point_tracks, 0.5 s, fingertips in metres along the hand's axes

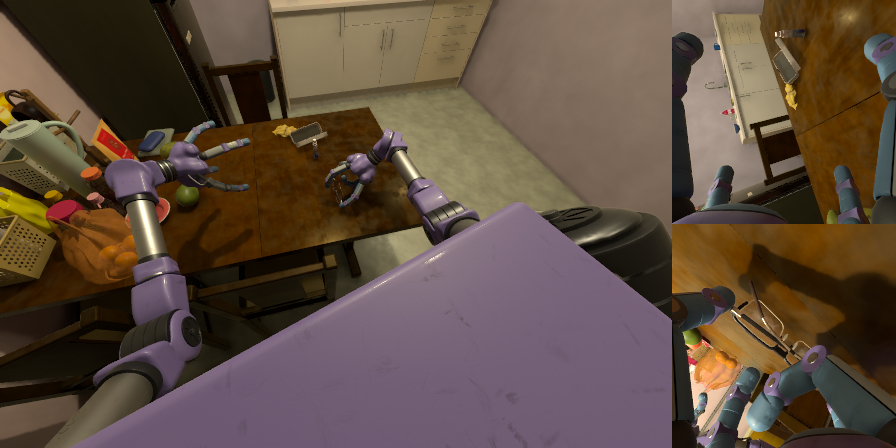R 9 -144 963, -68 54 50, 25 81 -53, 139, tips 0 -77 180, -26 0 113, -1 81 181, -55 0 179. L -357 -221 768, 51 -41 76, 43 88 20, 195, tips 0 110 179, 110 0 179, 0 -110 179, -110 0 179. Camera 757, 0 -55 -84
0: (358.5, 169.3, 0.904)
1: (332.5, 174.7, 1.005)
2: (342.5, 202.8, 0.921)
3 thumb: (0.000, -0.077, 0.180)
4 index: (-0.026, 0.000, 0.113)
5 middle: (-0.001, 0.081, 0.181)
6 ring: (-0.055, 0.000, 0.179)
10: (191.5, 164.3, 0.678)
11: (243.4, 186.0, 0.789)
12: (209.6, 124.7, 0.747)
13 thumb: (0.000, 0.110, 0.179)
14 index: (0.110, 0.000, 0.179)
15 middle: (0.000, -0.110, 0.179)
16 ring: (-0.110, 0.000, 0.179)

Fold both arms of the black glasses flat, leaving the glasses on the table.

0: (358.4, 169.3, 0.904)
1: (331.8, 172.9, 1.012)
2: (343.3, 205.2, 0.915)
3 thumb: (0.000, -0.090, 0.181)
5 middle: (0.000, 0.094, 0.181)
10: (191.6, 164.3, 0.678)
11: (243.4, 186.0, 0.789)
12: (209.6, 124.7, 0.747)
